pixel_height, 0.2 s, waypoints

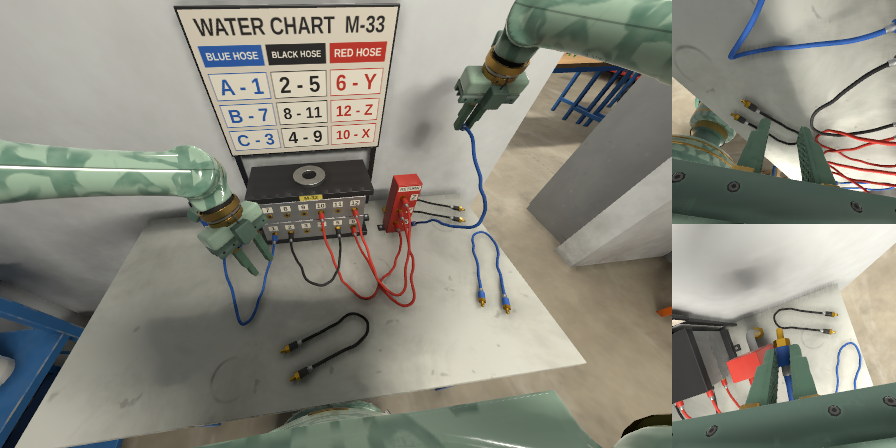R 303 238 531, -1 94 34, 100 1 0, 14. L -161 409 256, 30 93 -20, 57 -1 82, 32. Base. Camera 580, 0 75 67, 100 0 0

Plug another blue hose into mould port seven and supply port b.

R466092407494496500486 L262264163497501495500
